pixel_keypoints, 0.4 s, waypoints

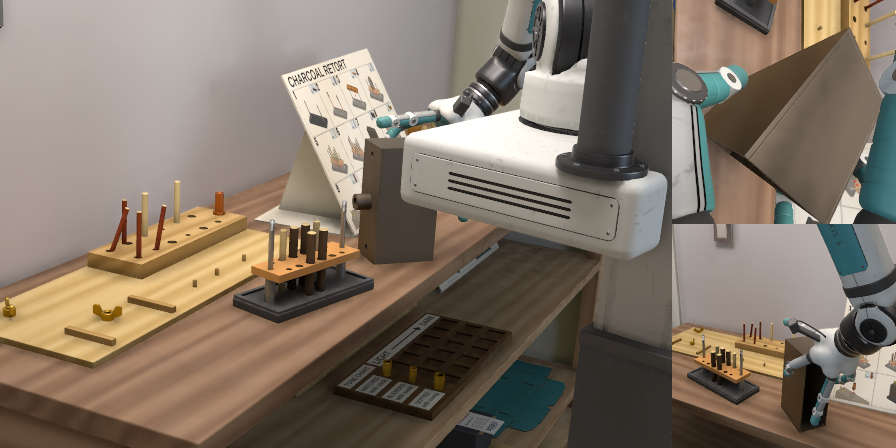R 119 -86 1815, -70 71 -4, -34 -29 89, 102, tips 0 -59 147, 113 -37 129, 34 47 146, -35 47 146, -111 -36 131. Base. Camera 580, 6 -96 -29

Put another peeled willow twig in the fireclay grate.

R622343500586434502557409498t500505499i500500501m497496500r503496500l498500498 B500500500
